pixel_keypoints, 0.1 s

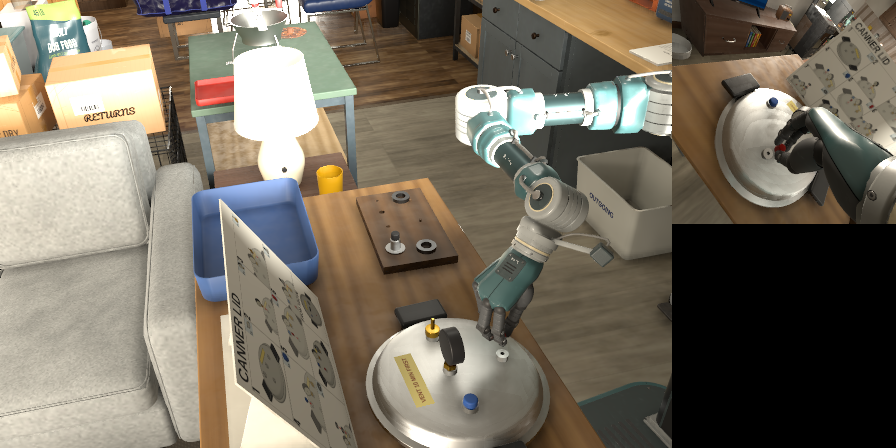R 270 175 1012, 6 82 57, -82 37 -44, 4, tips 14 39 124, 24 58 125, 5 58 125, -10 43 56, -22 42 51. Base. Camera 829, -6 -82 -57

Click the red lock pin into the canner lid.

R673578500670659499661667501t502516494i498491496m500492497r500500500l500500500
